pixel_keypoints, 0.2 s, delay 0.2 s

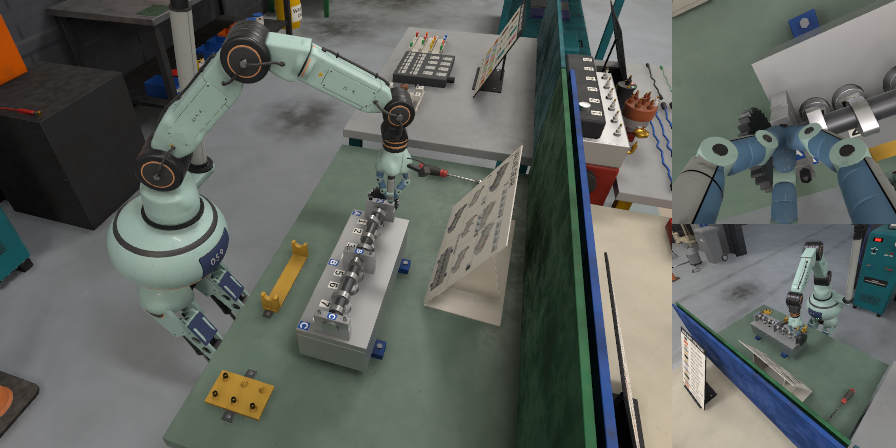R 146 -74 1206, 2 75 66, -95 23 -22, 0, tips 0 -5 146, 5 4 147, -6 4 146. Base. Camera 945, -2 -75 -66

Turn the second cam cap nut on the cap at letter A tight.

R557397497564449504544460491t500527480i467480467m533480468 B500500500
